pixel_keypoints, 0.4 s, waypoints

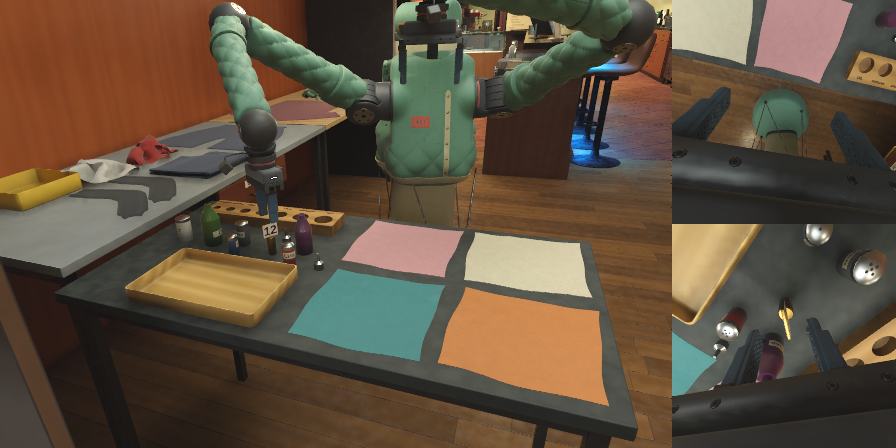R -165 -24 1093, 5 91 40, -55 -31 77, 49. L 212 -330 1015, 5 91 41, -93 -11 36, 110. Base. Camera 525, -5 -91 -41

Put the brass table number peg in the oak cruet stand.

R427429510439504513428493507 L594196500 B500500500
